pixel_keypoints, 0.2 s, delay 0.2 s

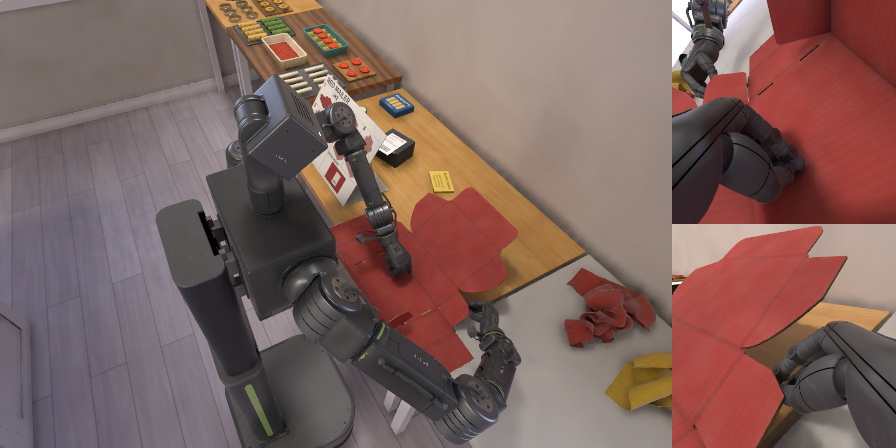R 377 240 1148, -42 -4 91, 65 -71 27, 0, tips 10 38 104, 19 39 102, 2 43 107, -10 43 103, -23 44 92. L 178 155 1244, 2 68 73, -59 -58 56, 0, tips 11 -38 99, 20 -37 104, 3 -39 103, -10 -42 102, -23 -75 92. Base. Camera 1884, 1 -64 -77

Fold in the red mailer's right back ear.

R646637472611640471615626475t500500500i500499500m501498499 L558539506553572506557578506t496502500i504493503m498495503r500500500l500500500
